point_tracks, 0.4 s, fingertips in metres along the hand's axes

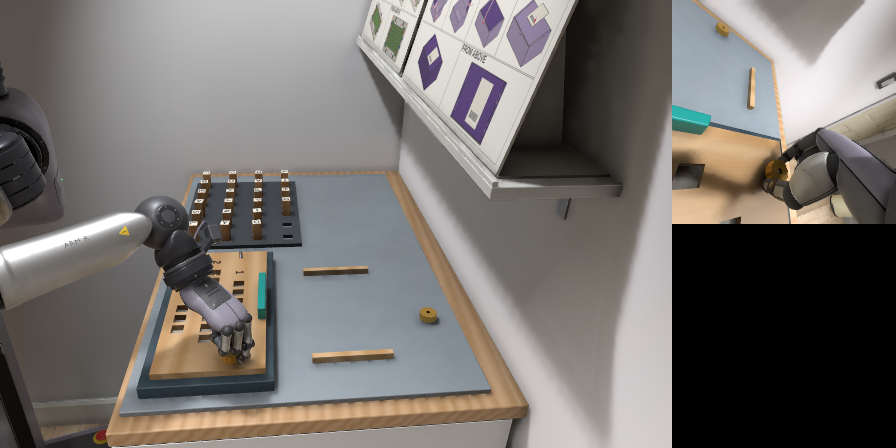R -142 176 730, -2 88 47, 82 28 -50, 11, tips 13 22 104, 13 55 105, 5 38 53, -8 36 46. Base. Camera 552, 3 -88 -47
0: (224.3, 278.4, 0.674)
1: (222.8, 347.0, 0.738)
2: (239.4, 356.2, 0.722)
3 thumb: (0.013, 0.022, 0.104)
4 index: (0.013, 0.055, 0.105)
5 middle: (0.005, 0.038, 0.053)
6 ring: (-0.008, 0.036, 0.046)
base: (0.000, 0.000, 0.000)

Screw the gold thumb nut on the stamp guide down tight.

0: (224.9, 277.5, 0.675)
1: (228.6, 346.3, 0.739)
2: (233.9, 354.9, 0.723)
3 thumb: (0.020, 0.060, 0.084)
4 index: (0.020, 0.019, 0.085)
5 middle: (0.005, 0.037, 0.052)
